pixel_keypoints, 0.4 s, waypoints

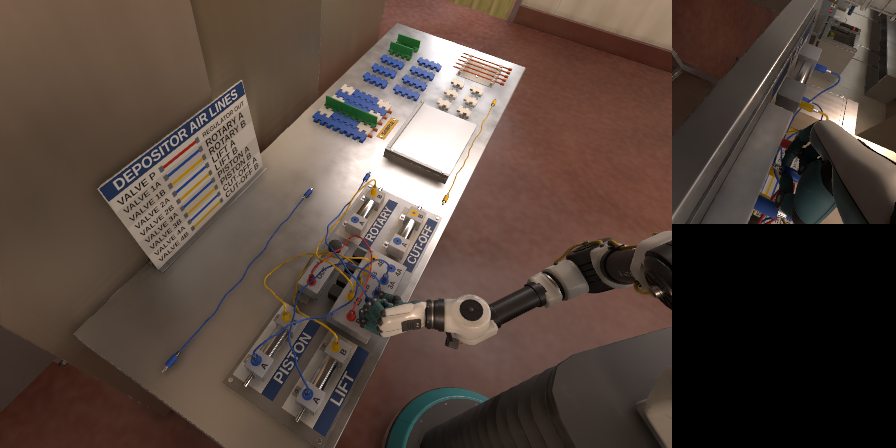R 67 175 843, -65 -39 65, -74 52 -42, 1, tips 13 36 105, 19 58 108, 7 45 62, -10 44 55, -22 42 50. Base. Camera 1688, 7 -58 -81

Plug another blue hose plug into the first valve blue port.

R570662508531610500526615503t504511495i502488493m500499501r500499500l500500500 B500500500
